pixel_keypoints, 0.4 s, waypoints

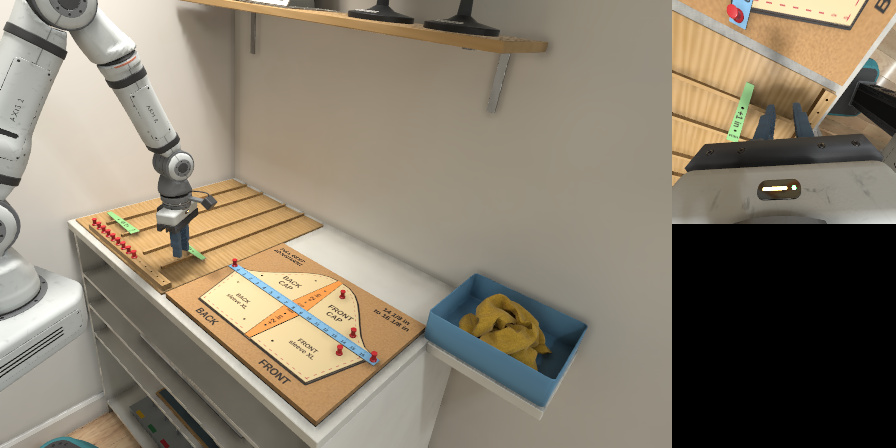R -384 62 1096, -8 89 45, -19 43 -88, 25. Base. Camera 665, 10 -89 -45

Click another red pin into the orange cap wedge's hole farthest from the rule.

R297462513307520512297533512 B500500500
